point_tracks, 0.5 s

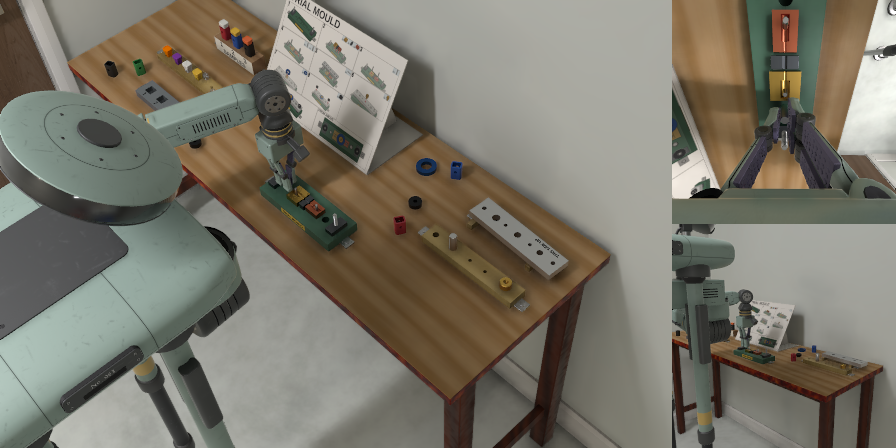R -105 -99 1900, 9 64 76, -75 55 -37, 9. Base. Camera 1437, -9 -64 -76
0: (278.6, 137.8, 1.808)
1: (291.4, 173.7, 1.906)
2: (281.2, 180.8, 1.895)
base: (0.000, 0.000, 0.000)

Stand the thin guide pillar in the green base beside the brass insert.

0: (280.5, 145.9, 1.828)
1: (291.4, 182.5, 1.923)
2: (284.4, 187.4, 1.915)
